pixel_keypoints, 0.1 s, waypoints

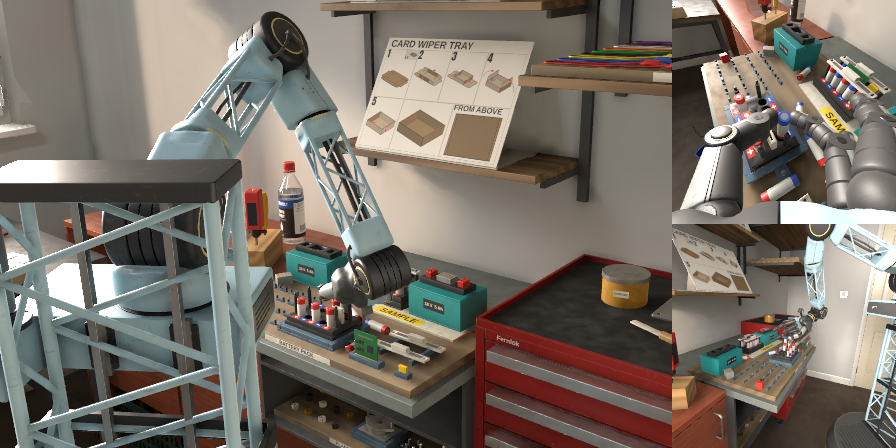R 19 143 1683, -24 20 95, 95 -14 26, 12, tips 0 -18 175, 30 94 176, 0 17 177, -30 96 176. Base. Camera 1633, -4 -95 -31

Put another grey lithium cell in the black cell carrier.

R522593500503605501512602499t500515493i500500500m500475488r500500500 B500500500
